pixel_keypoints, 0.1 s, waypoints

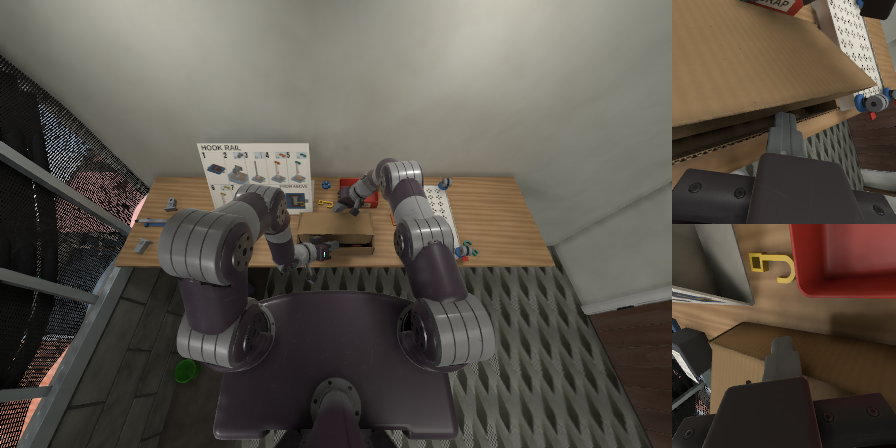R 0 -57 995, -58 41 70, 81 29 51, 0. L -3 77 886, 65 -12 75, 76 12 -64, 0. Base. Head 0 60. Camera 906, 0 -50 -87

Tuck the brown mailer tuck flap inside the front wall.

R518456500496477497502480503 L474546518500537517496535516 B500501500 E499499
